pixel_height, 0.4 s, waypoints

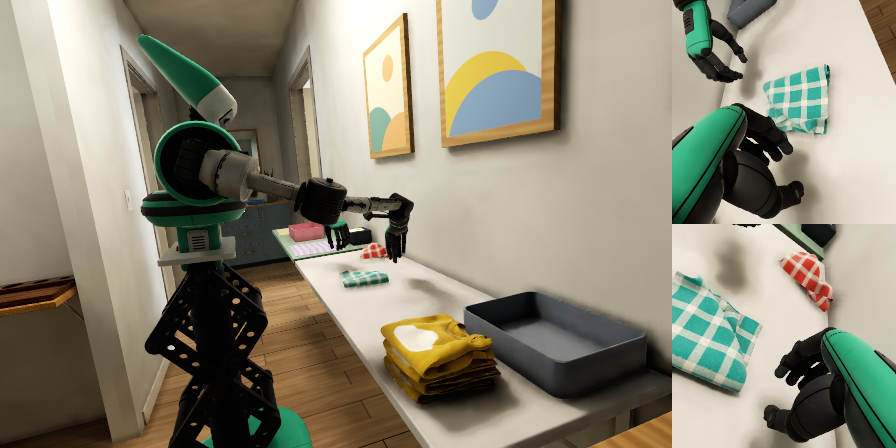R 172 314 1106, 1 100 -1, -4 1 100, 31, tips 15 24 124, 21 70 126, 4 69 125, -12 69 122, -28 71 109. L -30 301 1298, 1 100 0, -62 0 79, 30, tips 15 -24 124, 21 -69 125, 4 -69 125, -13 -70 121, -28 -71 109. Base. Camera 408, -1 16 99, 100 9 0

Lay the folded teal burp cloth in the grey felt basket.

R390257093500499500507t500495500i500504500m500504500r500505500l500505500 L335245107500500500500t500500500i500499500m500500500r500501501l499500501 B500500500
